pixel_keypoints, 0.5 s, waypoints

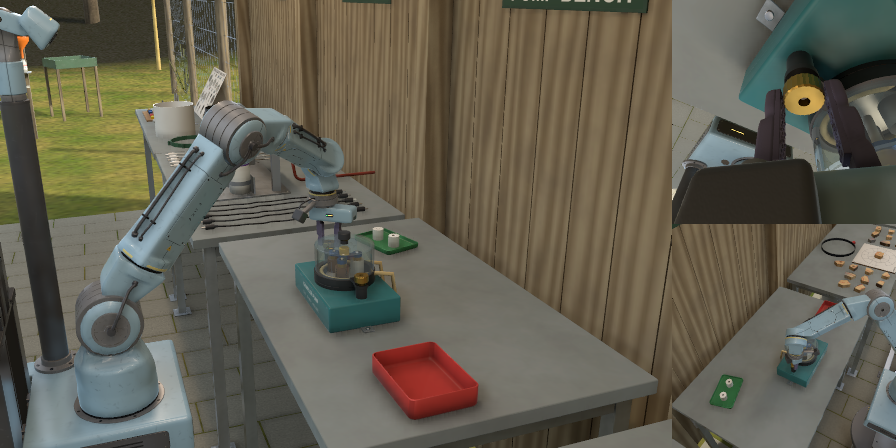R -29 38 1624, 2 95 32, 94 10 -34, 29. Base. Camera 671, -1 -95 -32

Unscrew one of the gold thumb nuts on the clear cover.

R487452492481529479494523504
